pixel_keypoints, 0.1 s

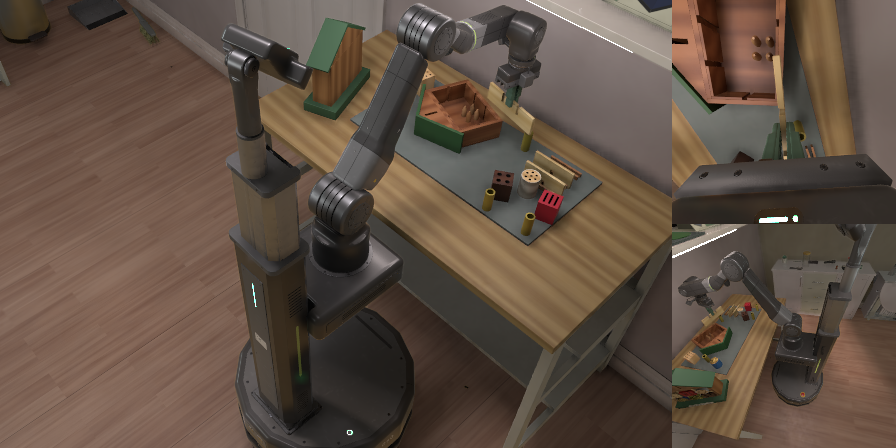R 482 -336 1943, 0 67 75, 88 -36 32, 7. Base. Camera 1387, 0 -66 -75

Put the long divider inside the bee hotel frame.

R664252510654307511659305509 B500500500
